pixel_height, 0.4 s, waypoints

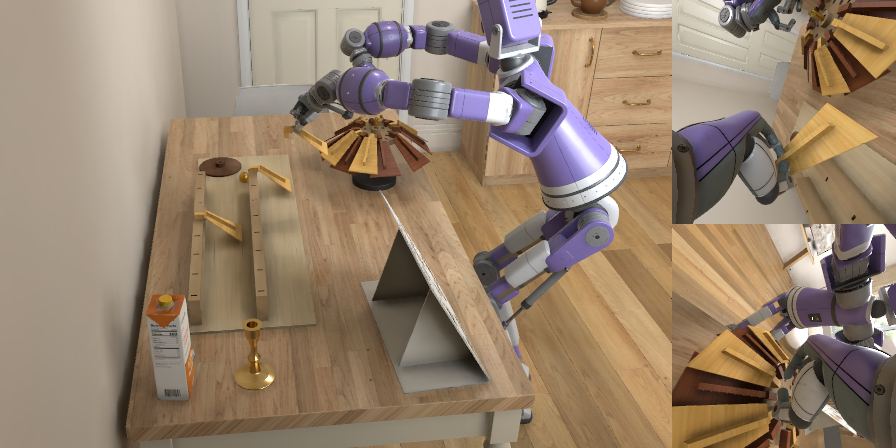R 127 935 2334, -17 84 -51, 95 1 -30, 7, tips 17 31 106, 18 63 108, 6 43 73, -10 41 65. L -111 879 2035, -61 80 0, -1 -1 -100, 0, tips 17 -36 106, 19 -55 108, 6 -45 63, -10 -43 56. Base. Camera 1147, 0 50 86, 100 -1 0

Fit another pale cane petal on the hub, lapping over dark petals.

R345104223497565503502t500499500i500502500m500501501r500500500 L329114288500510496501t503482489i504516489m500500500r500500500 B500500500
